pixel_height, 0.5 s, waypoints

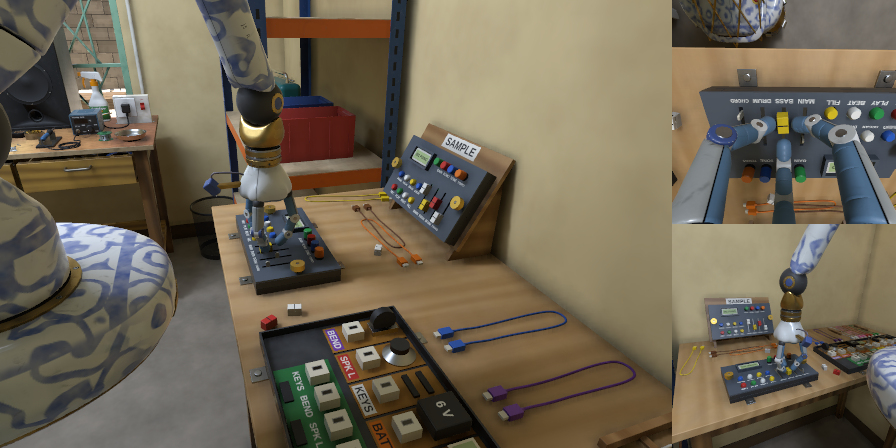R -119 375 709, 0 100 1, 19 -1 98, 22, tips 0 -19 147, 16 9 146, -16 9 146. Base. Camera 426, 1 43 90, 100 -1 0

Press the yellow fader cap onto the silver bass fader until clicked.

R264233064500500500489t500508500i494498500m505497500 B500500500
